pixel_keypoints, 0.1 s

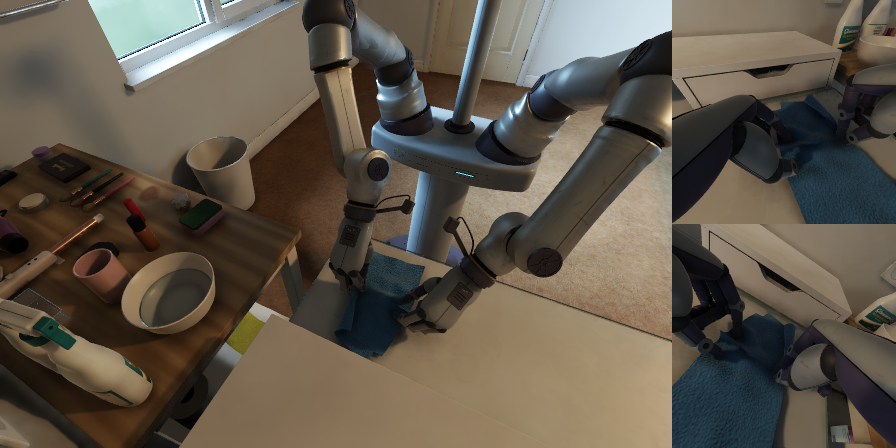R 51 131 702, 15 73 66, -49 64 -60, 0, tips 16 46 137, 23 54 138, 5 37 97, -11 28 70. L 139 172 662, -43 37 83, 49 -68 55, 11, tips 19 -27 137, 24 -71 138, 6 -36 98, -11 -31 88. Camera 1358, -5 -69 -73

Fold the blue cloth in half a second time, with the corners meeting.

R516533504525586504521596504t504532485i497470483m500498495r500500500 L608611502569621497566633506t498489498i499505498m500502495r500501495
